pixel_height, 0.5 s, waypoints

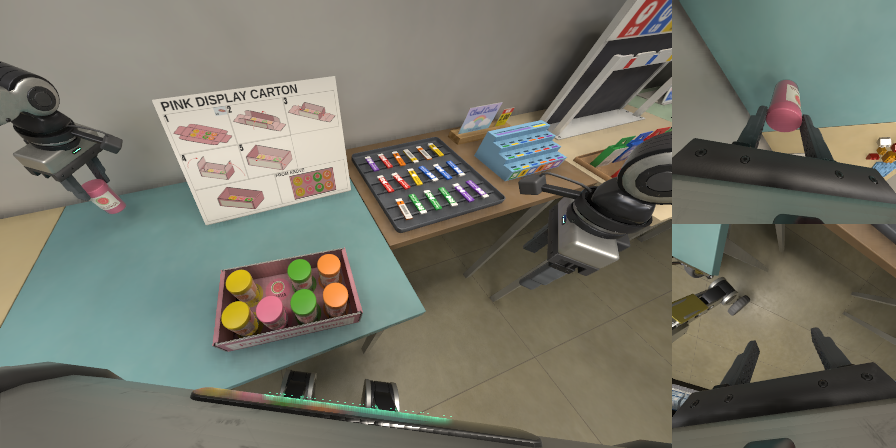R 347 355 189, 0 100 0, 52 0 85, 73. L -539 339 371, -31 95 4, -11 0 -99, 46. Base. Head 6 52. Camera 483, 0 79 61, 100 0 0

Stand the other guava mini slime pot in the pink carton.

R531262128 L142198172499520500497 B500500500
